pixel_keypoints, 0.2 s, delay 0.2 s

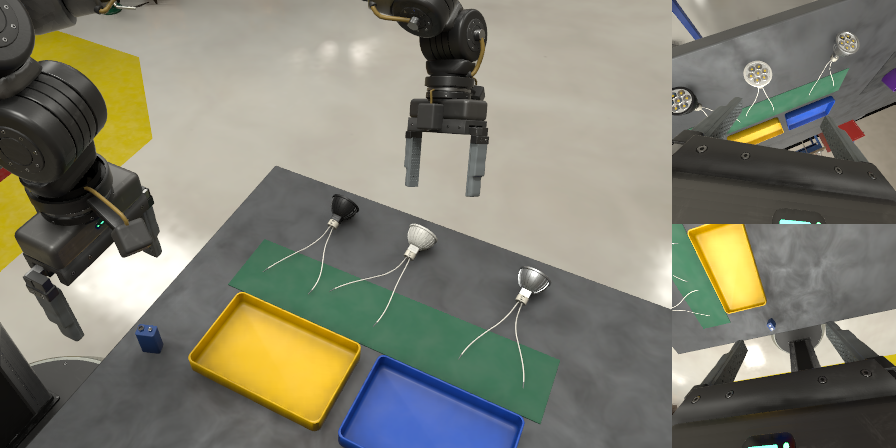R -230 62 637, -1 68 73, -46 65 -61, 110. L 154 -60 908, -5 98 17, 61 16 -78, 110. Camera 751, 1 -68 -73

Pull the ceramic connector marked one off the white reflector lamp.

R243465500318526500232659500 L610299498635436533563405508
